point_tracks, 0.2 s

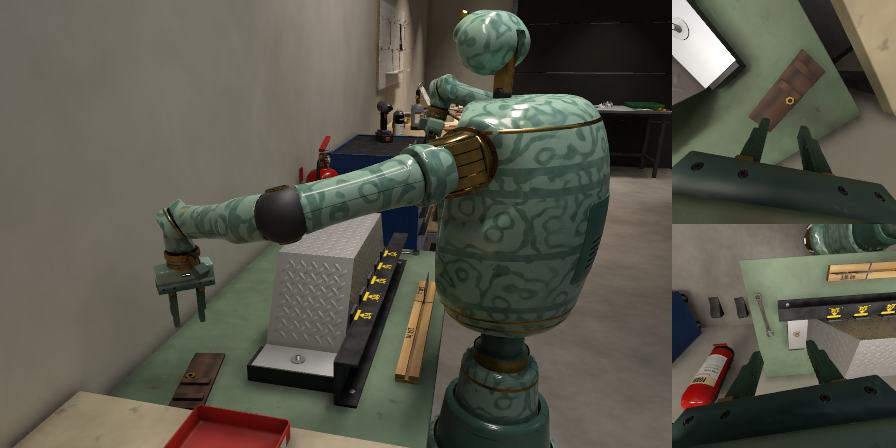R 276 -213 1652, -25 92 31, -8 30 -95, 60. L -305 195 1098, 1 95 31, -90 14 -40, 40. Base. Camera 667, 0 -95 -31
0: (434.8, 117.3, 1.614)
1: (422.1, 152.7, 1.690)
2: (424.1, 157.3, 1.614)
10: (182.4, 263.3, 1.060)
11: (173.5, 319.9, 1.086)
12: (202.8, 313.7, 1.110)
base: (0.000, 0.000, 0.000)

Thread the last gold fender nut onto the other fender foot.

0: (434.7, 117.6, 1.617)
1: (422.0, 152.9, 1.692)
2: (424.0, 157.5, 1.616)
10: (182.7, 262.9, 1.062)
11: (173.7, 319.4, 1.088)
12: (203.0, 313.2, 1.112)
base: (-0.004, 0.010, 0.011)
